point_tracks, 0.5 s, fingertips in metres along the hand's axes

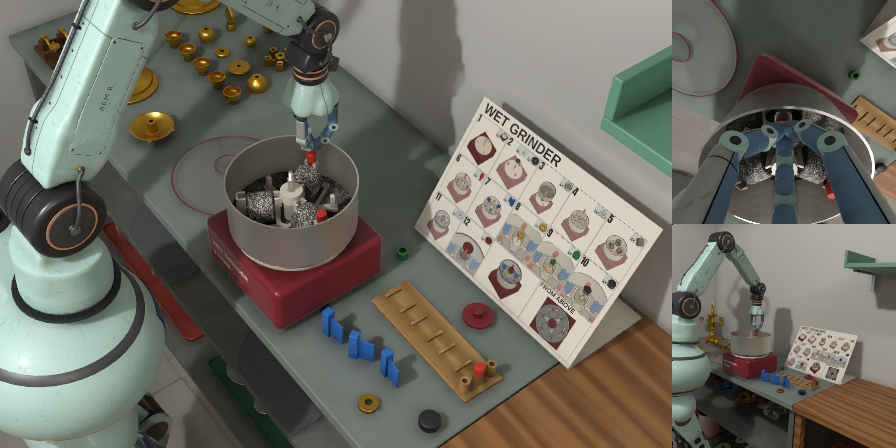R -43 -146 1681, 0 69 72, 59 58 -56, 0, tips 0 -7 147, 7 3 148, -3 3 145. Base. Camera 1365, 0 -69 -73
0: (309.8, 88.4, 1.594)
1: (307.8, 138.6, 1.687)
2: (314.3, 144.6, 1.676)
3 thumb: (0.000, -0.007, 0.147)
4 index: (0.007, 0.003, 0.148)
5 middle: (-0.003, 0.003, 0.145)
base: (0.000, 0.000, 0.000)

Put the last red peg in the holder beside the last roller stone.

0: (325.6, 91.2, 1.556)
1: (319.6, 139.1, 1.655)
2: (331.9, 151.7, 1.632)
3 thumb: (0.000, -0.019, 0.147)
4 index: (0.017, 0.009, 0.147)
5 middle: (-0.016, 0.009, 0.147)
